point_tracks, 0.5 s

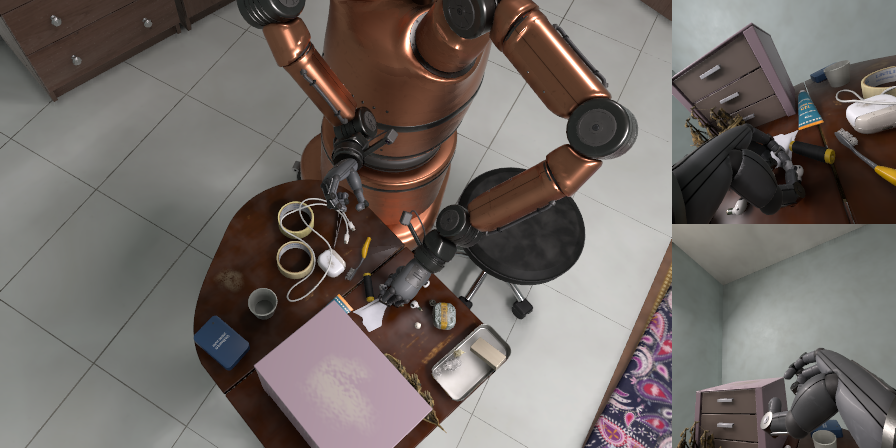R 30 -21 1033, 30 93 -21, -70 7 -71, 17, tips 13 19 90, 14 61 91, 5 36 62, -9 34 55. L 97 142 1172, -46 37 80, 41 -72 57, 5, tips 15 -23 90, 16 -45 92, 5 -37 62, -9 -34 55. Camera 1111, 4 -46 -89
0: (331.8, 152.5, 1.058)
1: (358.5, 211.1, 1.047)
2: (344.5, 212.3, 1.020)
3: (0.013, 0.019, 0.090)
4: (0.014, 0.061, 0.091)
5: (0.005, 0.036, 0.062)
6: (-0.009, 0.034, 0.055)
10: (415.3, 274.3, 1.076)
11: (384.0, 286.8, 1.179)
12: (379.7, 296.2, 1.165)
13: (0.015, -0.023, 0.090)
14: (0.016, -0.045, 0.092)
15: (0.005, -0.037, 0.062)
16: (-0.009, -0.034, 0.055)

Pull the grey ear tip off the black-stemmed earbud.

0: (331.8, 152.3, 1.058)
1: (358.5, 210.9, 1.047)
2: (344.5, 212.1, 1.020)
3: (0.014, 0.018, 0.090)
5: (0.005, 0.036, 0.063)
10: (415.3, 274.3, 1.076)
11: (383.6, 287.7, 1.178)
12: (380.1, 295.4, 1.166)
13: (0.015, -0.027, 0.090)
14: (0.016, -0.042, 0.090)
15: (0.005, -0.037, 0.057)
16: (-0.009, -0.034, 0.051)
